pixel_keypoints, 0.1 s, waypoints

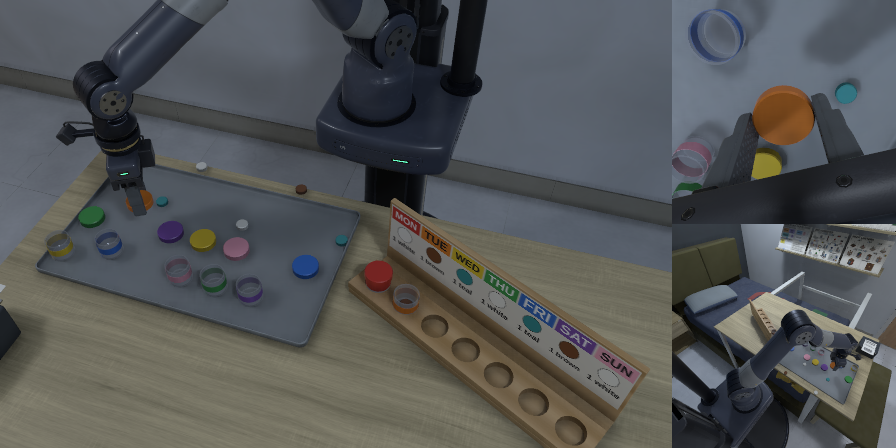R -342 -45 1117, 1 68 73, -22 -71 67, 45. Base. Camera 871, -1 -68 -74

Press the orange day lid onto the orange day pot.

R319376461336476466334442463 B500500500
